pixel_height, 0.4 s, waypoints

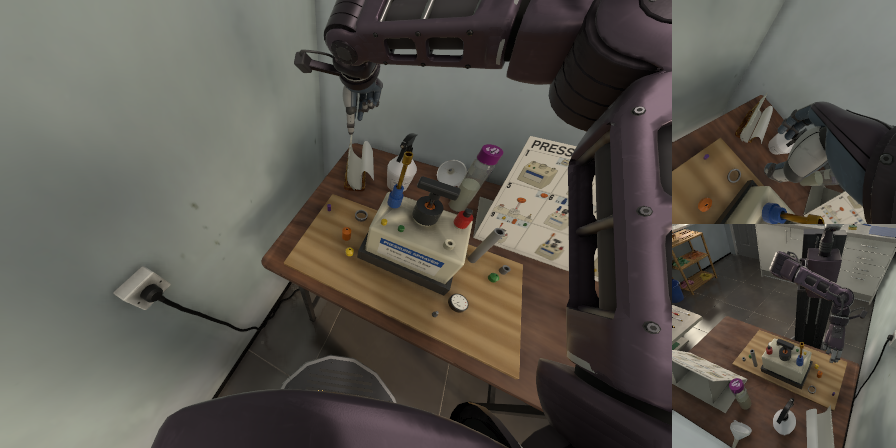R 38 262 462, 1 100 -1, 26 1 96, 43, tips 12 11 104, 20 67 105, 5 66 105, -8 33 56, -18 33 50. Base. Camera 601, 0 80 60, 100 0 0

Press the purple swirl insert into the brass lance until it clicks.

R328140271501500500501t500499500i500500500m500500500r500501499l500500499 B500500500
